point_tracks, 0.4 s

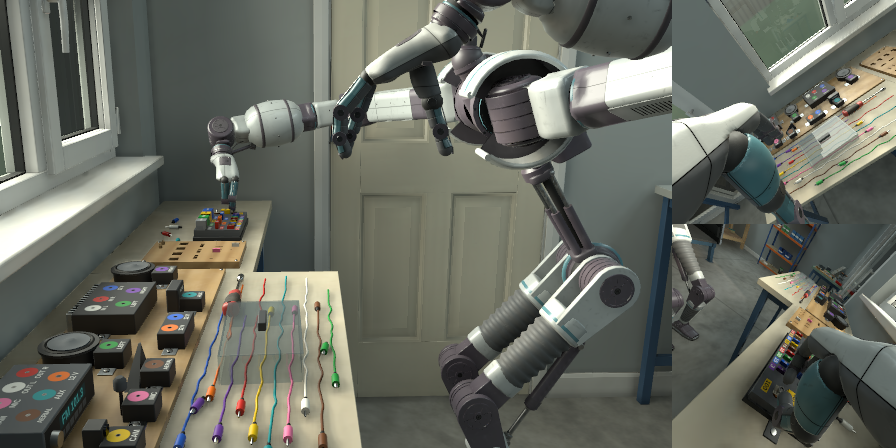R -314 -44 1936, 2 98 19, 15 19 -97, 4, tips 24 40 134, 27 75 136, 9 55 85. L 85 -114 921, 0 97 25, 100 0 -1, 119, tips 22 14 152, 30 -130 154, 6 -130 154. Base. Camera 487, 0 -97 -25
0: (228.5, 168.7, 1.913)
1: (230.4, 207.9, 1.948)
2: (230.4, 209.2, 1.924)
3: (0.024, 0.040, 0.134)
4: (0.027, 0.075, 0.136)
5: (0.009, 0.055, 0.085)
10: (396.5, 56.4, 0.891)
11: (442.9, 143.3, 0.921)
12: (345.6, 142.9, 0.922)
13: (0.022, 0.014, 0.152)
14: (0.030, -0.130, 0.154)
15: (0.006, -0.130, 0.154)
base: (0.000, 0.000, 0.000)

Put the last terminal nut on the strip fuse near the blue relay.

0: (228.2, 161.5, 1.907)
1: (230.3, 201.0, 1.941)
2: (229.2, 202.2, 1.918)
3: (0.024, 0.040, 0.133)
4: (0.027, 0.076, 0.136)
5: (0.009, 0.055, 0.090)
10: (396.4, 56.4, 0.891)
11: (442.8, 143.2, 0.921)
12: (345.6, 142.9, 0.922)
